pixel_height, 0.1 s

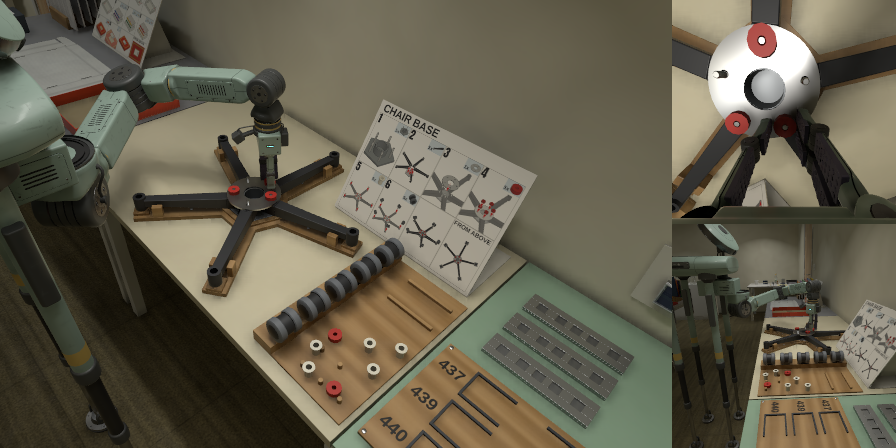R -127 748 1026, 0 100 0, -21 0 98, 31. Base. Camera 828, 4 66 75, 100 -6 0

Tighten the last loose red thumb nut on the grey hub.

R269177081500441500510 B500500500
